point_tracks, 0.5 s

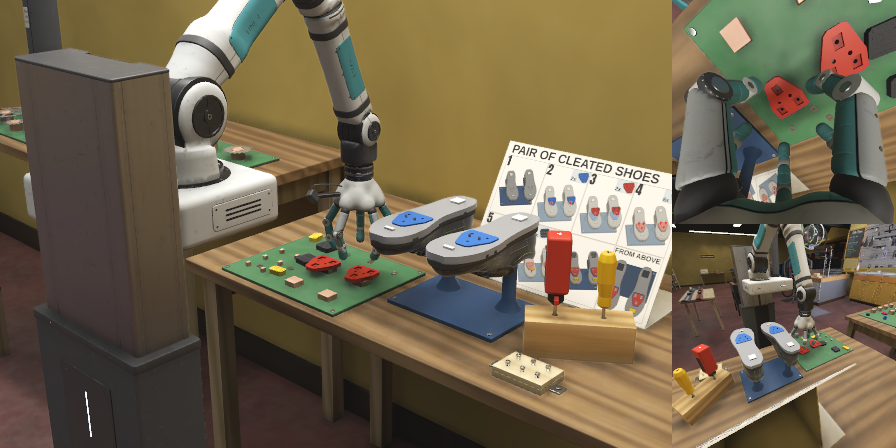R 49 45 1966, 1 94 35, 63 -28 72, 90, tips 0 -53 147, 50 -16 147, 31 43 146, -31 43 147, -50 -16 147. Base. Camera 809, -2 -94 -35
0: (358.2, 189.9, 1.924)
1: (341.9, 252.3, 1.926)
2: (374.3, 236.9, 2.005)
3: (0.000, -0.053, 0.147)
4: (0.050, -0.016, 0.147)
5: (0.031, 0.043, 0.146)
6: (-0.031, 0.043, 0.147)
7: (-0.050, -0.016, 0.147)
base: (0.000, 0.000, 0.000)

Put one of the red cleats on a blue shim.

0: (359.0, 201.2, 1.935)
1: (343.3, 263.4, 1.937)
2: (375.1, 247.3, 2.016)
5: (0.031, 0.042, 0.147)
6: (-0.032, 0.043, 0.146)
